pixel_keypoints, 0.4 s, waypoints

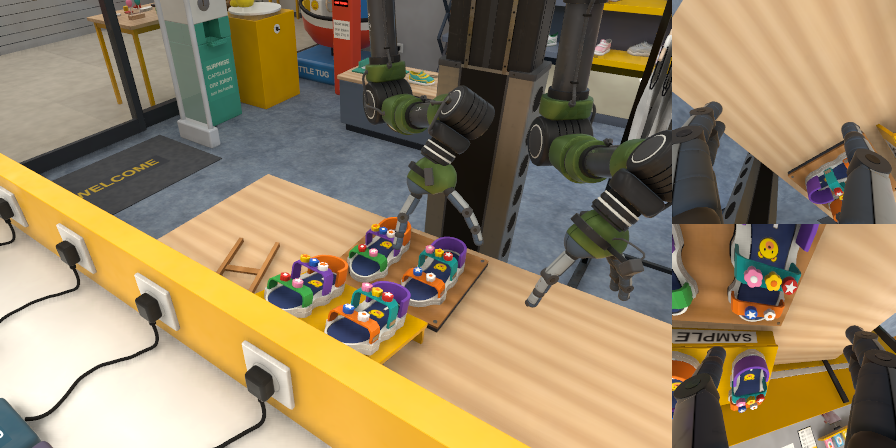R 188 29 911, 10 99 6, 95 -8 -31, 126, tips 0 -75 145, 12 74 146, -12 74 146. L 388 112 788, 3 82 57, -99 11 -9, 126, tips 0 75 146, 12 -74 146, -12 -74 146. Base. Camera 691, -3 -82 -57

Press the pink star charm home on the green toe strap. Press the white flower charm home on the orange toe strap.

R578427540566525562610511469t500500500i500500500m500500500 L719485546662578550748570532t500500500m500500500 B500500500
